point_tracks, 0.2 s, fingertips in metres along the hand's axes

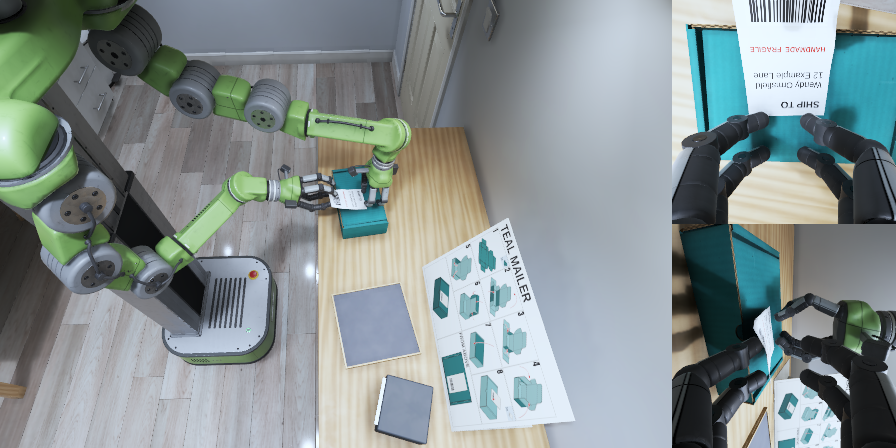R -19 -88 1093, 94 2 34, 30 -53 -80, 35, tips 18 -27 147, 18 23 146, -18 23 147, -18 -26 147. L 106 -85 1137, -12 52 84, -16 -85 50, 28, tips 18 22 146, 18 -22 146, -18 -21 146, -18 22 146. Base. Camera 1867, -1 -51 -86
0: (287.7, 190.5, 1.053)
1: (325.9, 198.1, 1.115)
2: (331.3, 186.9, 1.072)
3 thumb: (0.018, -0.027, 0.147)
4 index: (0.018, 0.023, 0.146)
5 middle: (-0.018, 0.023, 0.147)
6 ring: (-0.018, -0.026, 0.147)
10: (379.0, 168.9, 1.036)
11: (368.6, 188.2, 1.149)
12: (371.9, 201.2, 1.125)
13 thumb: (0.018, 0.022, 0.146)
14 index: (0.018, -0.022, 0.146)
15 middle: (-0.018, -0.021, 0.146)
16 ring: (-0.018, 0.022, 0.146)
base: (0.000, 0.000, 0.000)

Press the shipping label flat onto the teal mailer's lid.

0: (286.3, 190.5, 1.052)
1: (324.0, 199.2, 1.119)
2: (330.5, 185.7, 1.066)
3 thumb: (0.019, -0.032, 0.147)
4 index: (0.018, 0.029, 0.146)
5 middle: (-0.018, 0.030, 0.147)
6 ring: (-0.018, -0.030, 0.146)
10: (378.3, 170.2, 1.041)
11: (367.5, 189.3, 1.154)
12: (370.9, 202.3, 1.130)
15 middle: (-0.018, -0.023, 0.148)
16 ring: (-0.018, 0.022, 0.148)
